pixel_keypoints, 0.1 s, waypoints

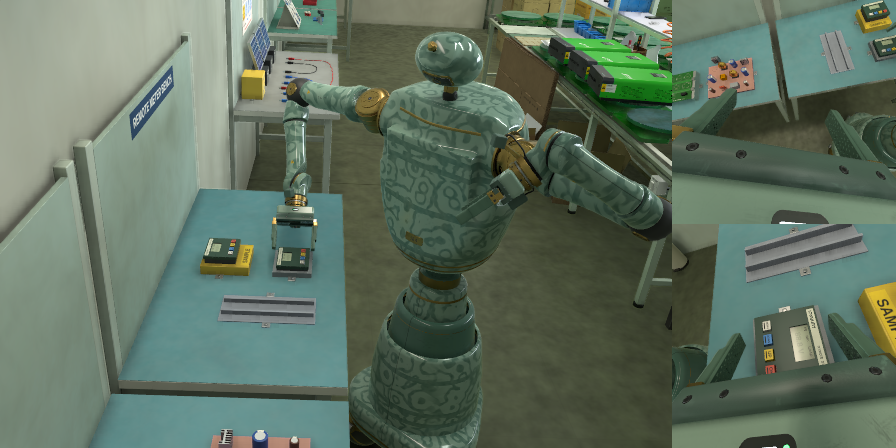R -125 64 1911, -3 91 -42, -100 -4 -3, 103. L 259 -22 1288, -77 55 31, 28 -15 95, 110. Base. Camera 1774, 5 -88 -47

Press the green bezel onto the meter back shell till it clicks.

R459462492478518492436515492 L680431500631476500625489500 B500500500
